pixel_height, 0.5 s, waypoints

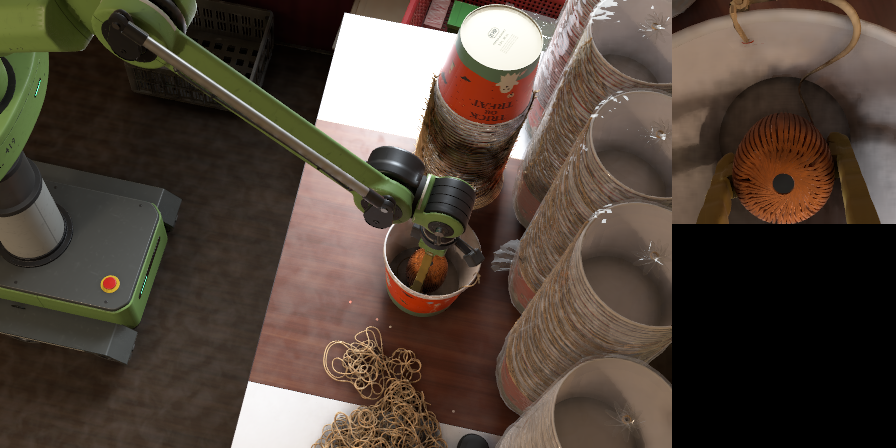R 236 1422 627, 0 100 0, -45 0 -90, 78. Camera 1482, 4 89 45, 100 -5 0

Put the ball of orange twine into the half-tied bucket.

R424271051500500500513
